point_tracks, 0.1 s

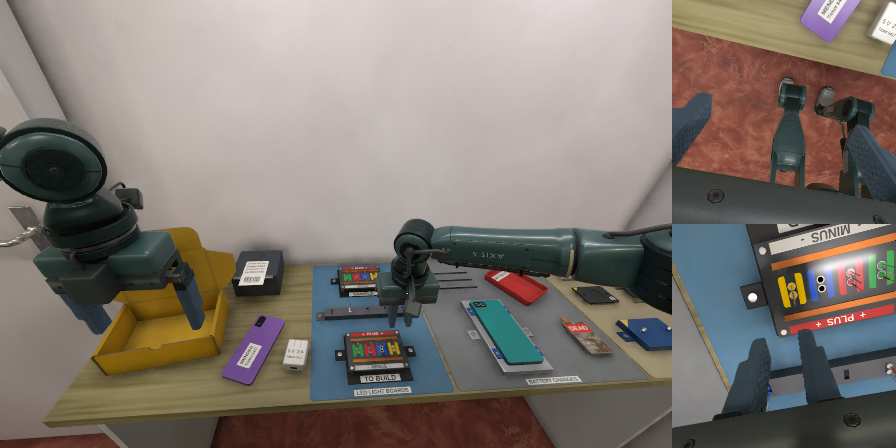R 137 206 558, 0 85 52, -100 3 -5, 24. L -240 122 333, 0 85 52, 100 -3 5, 110. Base. Camera 536, 0 -85 -52
0: (406.9, 277.6, 0.496)
1: (409.0, 318.6, 0.560)
2: (388.8, 319.6, 0.557)
10: (104.2, 242.2, 0.270)
11: (199.5, 316.4, 0.336)
12: (94.5, 321.2, 0.330)
base: (0.000, 0.000, 0.000)

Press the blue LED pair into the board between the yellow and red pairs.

0: (410.4, 263.3, 0.532)
1: (411.9, 303.3, 0.595)
2: (393.0, 304.2, 0.593)
10: (104.5, 242.2, 0.271)
11: (199.7, 316.4, 0.336)
12: (94.8, 321.1, 0.330)
